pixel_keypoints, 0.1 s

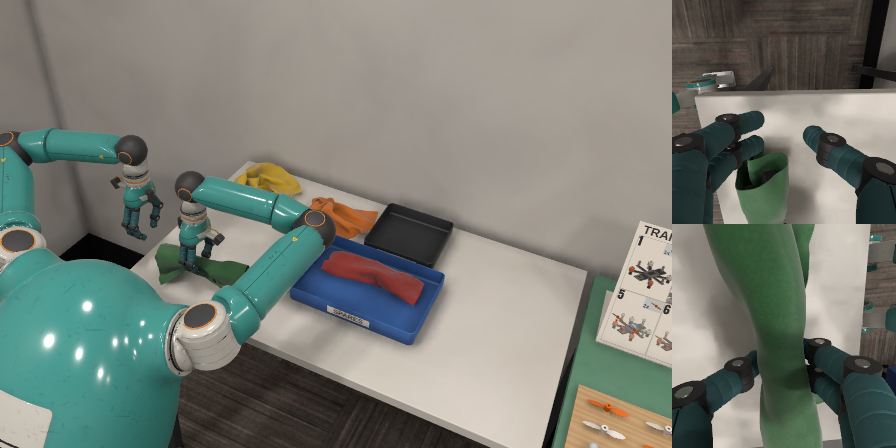R -337 102 1585, -6 79 61, -47 52 -71, 14, tips 0 -22 144, 12 9 146, -12 9 146. L -481 10 1638, -4 76 64, 50 -54 68, 32, tips 0 25 146, 12 -24 147, -12 -24 147. Base. Camera 1163, 5 -77 -64

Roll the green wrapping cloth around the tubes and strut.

R358495493365549490360556496t500515495i500488495m500488495 L304448500319495502303514498t500500500i500500500m500500500 B500500500
